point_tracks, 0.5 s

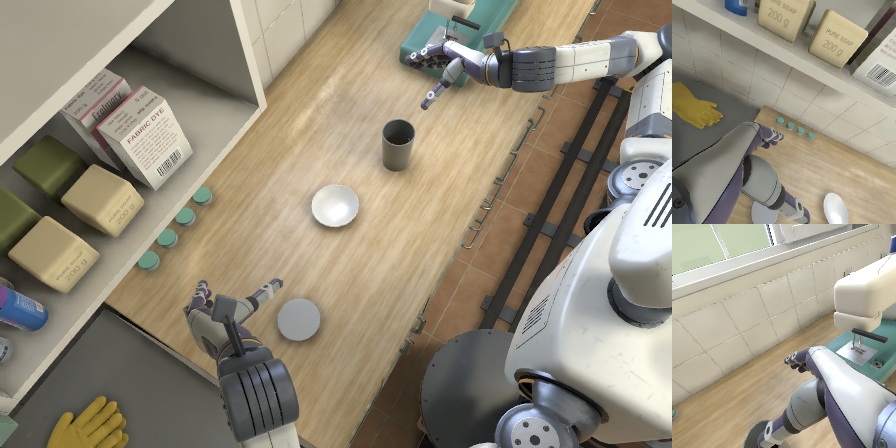R 166 -286 988, -76 40 51, -17 -88 44, 96, tips 15 -12 123, 21 106 124, 4 106 125, -13 107 122, -28 104 102. L -142 93 717, 22 -46 86, 95 -10 -29, 96, tips 15 12 123, 21 -106 124, 4 -106 125, -13 -107 122, -28 -104 102. Camera 953, -4 -44 -90
0: (472.4, 45.3, 0.927)
1: (425.3, 102.6, 0.962)
2: (411.3, 58.8, 1.013)
3: (0.015, -0.012, 0.123)
4: (0.021, 0.106, 0.124)
5: (0.004, 0.106, 0.125)
6: (-0.013, 0.107, 0.122)
7: (-0.028, 0.104, 0.102)
10: (199.6, 342.4, 0.614)
11: (273.5, 284.5, 0.700)
12: (202.2, 289.1, 0.734)
13: (0.015, 0.012, 0.123)
14: (0.021, -0.106, 0.124)
15: (0.004, -0.106, 0.125)
16: (-0.013, -0.107, 0.122)
17: (-0.028, -0.104, 0.102)

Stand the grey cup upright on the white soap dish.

0: (463.5, 59.4, 0.944)
1: (435.2, 125.5, 0.986)
2: (406.6, 85.5, 1.034)
10: (199.5, 342.3, 0.615)
11: (273.5, 284.4, 0.701)
12: (202.1, 289.0, 0.735)
